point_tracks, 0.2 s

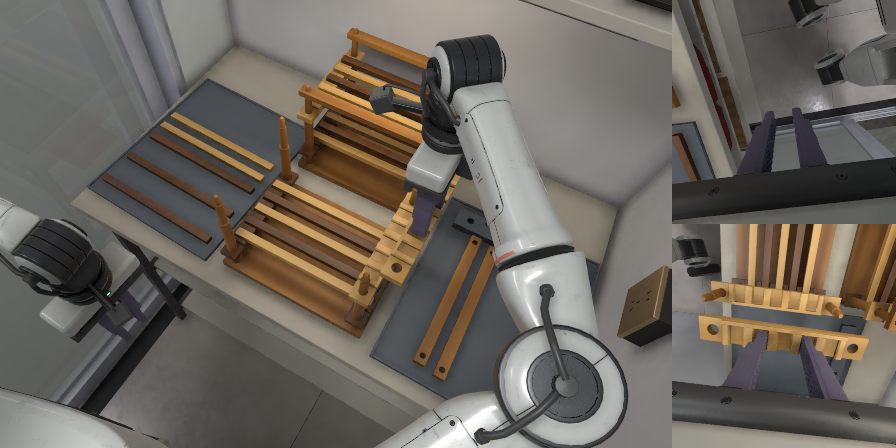R 135 -15 684, 2 54 84, 50 -73 46, 46. L -336 163 759, -4 51 86, -52 72 -45, 24. Base. Camera 846, 4 -51 -86
0: (440.9, 159.5, 0.583)
1: (417.6, 229.4, 0.669)
2: (436.0, 197.0, 0.699)
10: (100.5, 295.2, 0.656)
11: (119.5, 333.9, 0.749)
12: (138.8, 311.9, 0.769)
base: (0.000, 0.000, 0.000)

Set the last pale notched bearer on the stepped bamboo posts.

0: (408.3, 134.4, 0.576)
1: (390.7, 205.7, 0.665)
2: (407.3, 178.6, 0.690)
